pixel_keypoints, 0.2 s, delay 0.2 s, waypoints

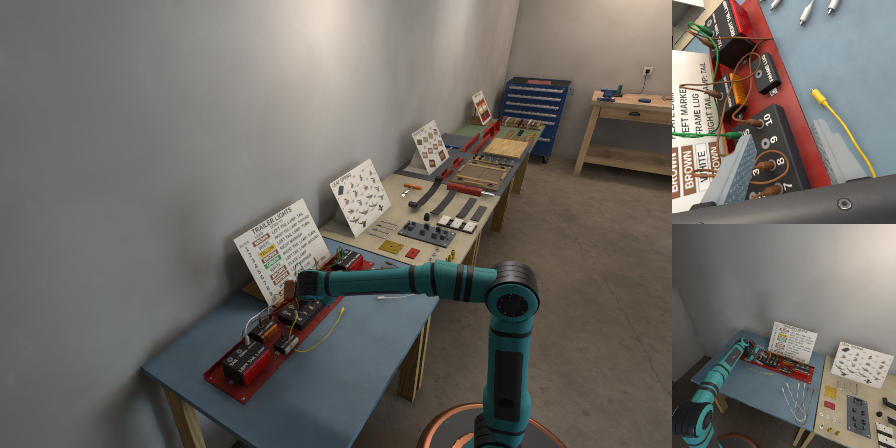R -34 247 1388, 18 28 94, 69 64 -33, 55. Base. Camera 1859, -1 -87 -49

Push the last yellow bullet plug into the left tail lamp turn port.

R492609512488611509509619513 B500500500
